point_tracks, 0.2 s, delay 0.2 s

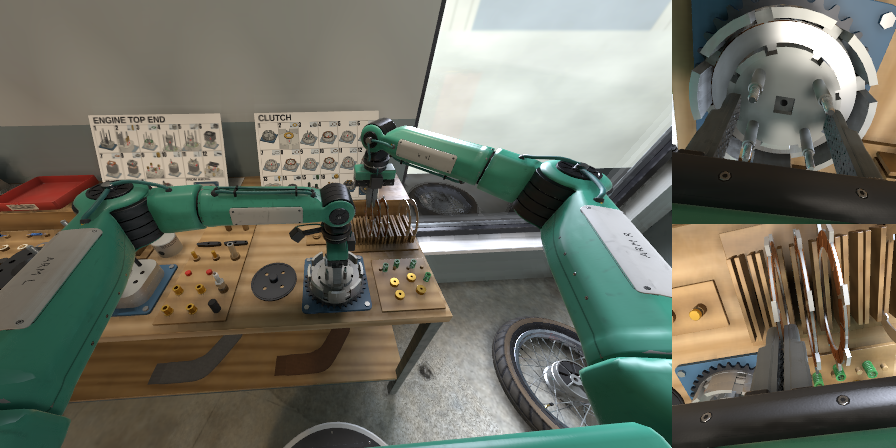R 109 -67 702, 0 76 66, 100 -3 4, 2. L 0 115 604, 0 75 66, -6 -66 75, 71. Base. Camera 546, 0 -76 -65
0: (373.9, 166.4, 0.624)
1: (366.1, 201.8, 0.702)
2: (373.1, 201.6, 0.703)
10: (335.1, 234.0, 0.524)
11: (334.1, 253.0, 0.638)
12: (336.3, 280.2, 0.570)
base: (0.000, 0.000, 0.000)

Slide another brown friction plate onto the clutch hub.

0: (378.0, 139.2, 0.565)
1: (369.1, 181.0, 0.643)
2: (376.0, 180.9, 0.644)
10: (329.5, 218.7, 0.490)
11: (332.0, 241.2, 0.605)
12: (334.2, 269.7, 0.534)
